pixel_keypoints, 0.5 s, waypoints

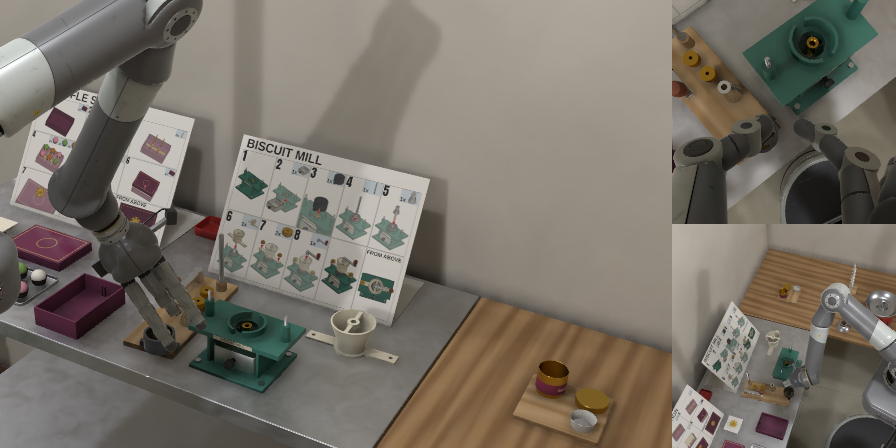R -296 134 1723, 41 68 60, 40 46 -79, 20, tips 0 -23 176, 30 125 157, 0 20 178, -30 125 157. Base. Camera 1084, 6 -88 -47

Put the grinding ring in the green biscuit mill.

R278555535317608537311651509t500473500i500500500m500527500r500500500
